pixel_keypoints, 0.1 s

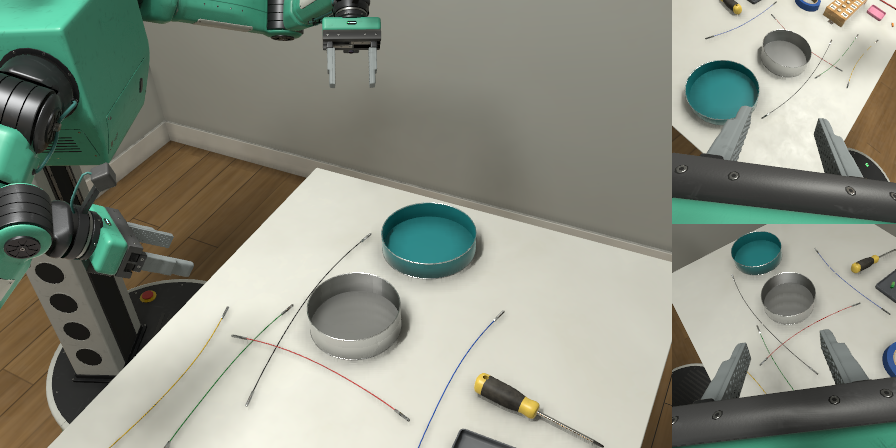R -228 41 1009, 74 21 64, 51 46 -73, 71. L 31 -273 1371, 1 97 -23, -100 1 -1, 64. Camera 1706, -9 -77 -64

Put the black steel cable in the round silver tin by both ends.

R283558509339563513368599528 L521236492499326503536327497
